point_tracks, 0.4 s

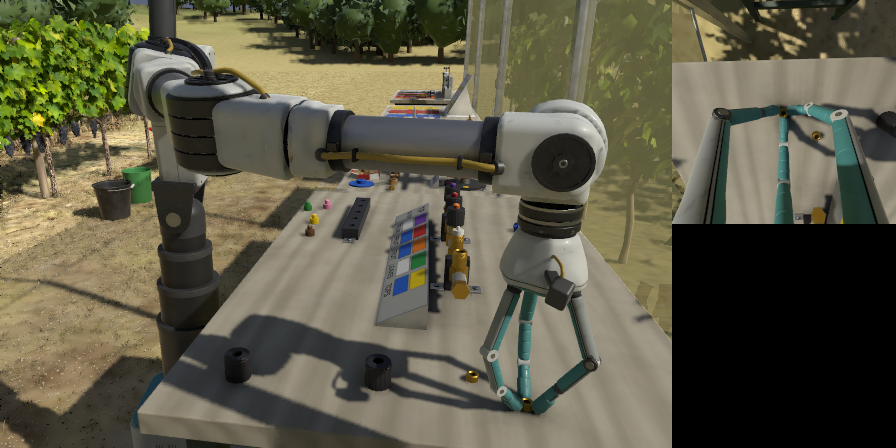R 214 198 598, 0 95 31, -76 -20 62, 10, tips 0 -13 198, 10 6 198, -9 5 198. Base. Camera 387, 0 -95 -31
0: (537.1, 302.3, 0.561)
1: (537.9, 403.8, 0.589)
2: (511.9, 392.9, 0.608)
3: (0.000, -0.013, 0.198)
4: (0.010, 0.006, 0.198)
5: (-0.009, 0.005, 0.198)
base: (0.000, 0.000, 0.000)

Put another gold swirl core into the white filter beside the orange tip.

0: (538.2, 298.1, 0.559)
1: (534.5, 398.2, 0.590)
2: (517.1, 391.0, 0.603)
3: (0.000, -0.007, 0.196)
4: (0.000, 0.000, 0.195)
5: (0.001, 0.000, 0.194)
